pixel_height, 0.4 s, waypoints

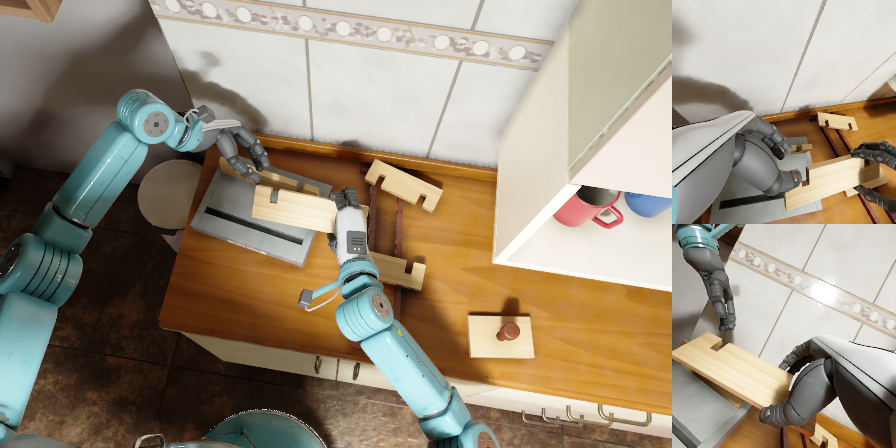R 7 903 368, -24 77 59, 16 -57 81, 56, tips 15 8 124, 22 79 125, 4 79 125. L -132 862 443, 62 62 -49, -17 -50 -85, 29, tips 15 -25 124, 21 -69 125, 4 -69 125. Base. Camera 1044, 1 93 36, 100 -1 0

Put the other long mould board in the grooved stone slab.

R306211166524497495485t504532495i499481497m500489498 L257168207476497505501t500500500m500499500 B500500500
